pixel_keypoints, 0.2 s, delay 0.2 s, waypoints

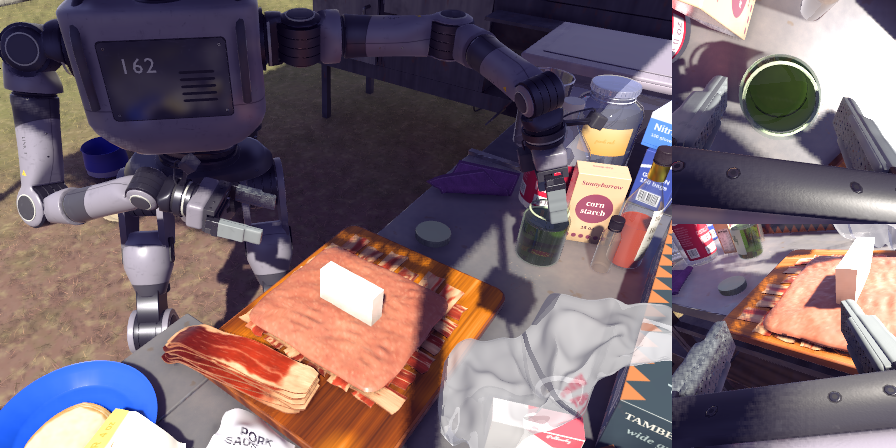R -131 -11 956, 97 25 2, -14 59 -80, 94. L 392 -45 979, 31 78 54, -11 59 -80, 94. Camera 678, 0 -80 -59

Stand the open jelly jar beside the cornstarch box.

R360464500433463500418518500 L704316453718435455705385459
